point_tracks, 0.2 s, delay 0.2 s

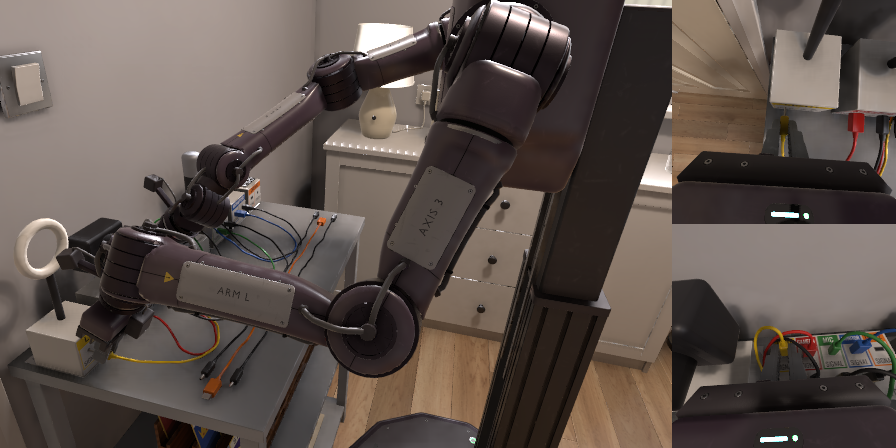R -391 61 915, -78 45 44, 24 -43 87, 11. L -356 195 725, -45 74 49, 25 -43 87, 11. Base. Camera 567, 5 -89 -45
0: (173.1, 227.0, 0.862)
1: (129.7, 258.1, 0.902)
2: (139.4, 250.4, 0.928)
10: (122.4, 297.5, 0.666)
11: (111.4, 342.7, 0.739)
12: (97.9, 355.9, 0.712)
base: (0.000, 0.000, 0.000)

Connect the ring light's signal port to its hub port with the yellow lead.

0: (174.7, 238.1, 0.872)
1: (133.4, 267.1, 0.916)
2: (139.6, 261.9, 0.934)
10: (110.0, 294.4, 0.671)
11: (97.8, 341.7, 0.739)
12: (88.9, 350.2, 0.721)
